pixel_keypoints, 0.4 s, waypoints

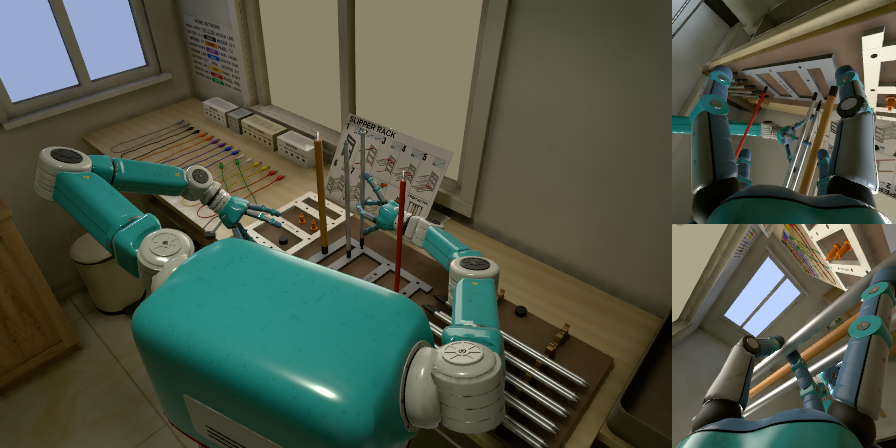R 73 -55 1315, -75 -38 54, -66 47 -59, 4, tips 0 -8 123, 96 0 109, 0 9 123, -98 0 107. L -185 26 1223, 76 59 27, -54 34 77, 126, tips 0 73 123, 73 0 123, 0 -73 123, -73 0 123. Base. Camera 946, -3 -80 -61

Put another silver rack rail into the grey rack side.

R560497505527471503523475507t500525481i493500506m500463465r506500505 L390472500417527500440499500t500500500i499500500m500500500r501500500 B500500500
